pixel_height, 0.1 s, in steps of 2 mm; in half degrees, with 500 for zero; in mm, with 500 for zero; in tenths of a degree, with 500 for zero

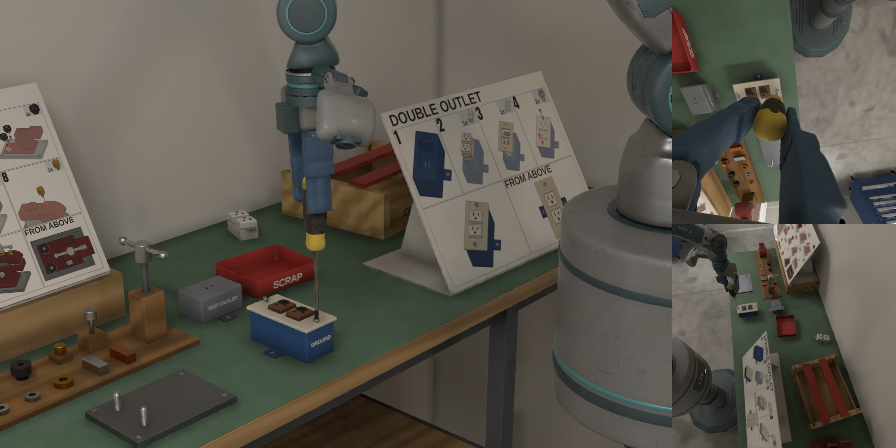R -30 468 1380, 3 100 -3, 37 -4 -93, 31. Base. Camera 1555, 0 34 94, 100 1 0

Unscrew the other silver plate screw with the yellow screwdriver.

R320202542500442501469 B500500500
